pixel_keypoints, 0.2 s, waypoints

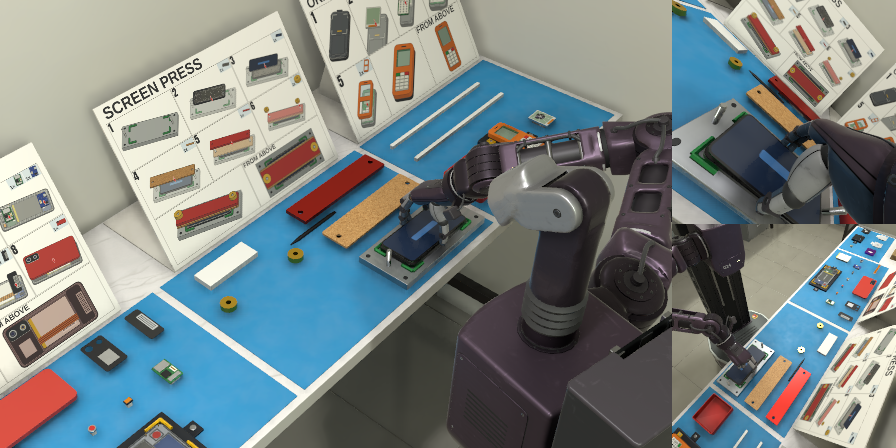R 152 8 1615, -2 74 67, -75 -45 48, 67, tips 13 -1 105, 19 79 105, 5 79 105, -9 36 47, -18 35 43. Base. Camera 1105, 0 -75 -66

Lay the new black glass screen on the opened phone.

R592425500604520502570492498t500506500i500498500m500497500r500500500l500500500 B500500500
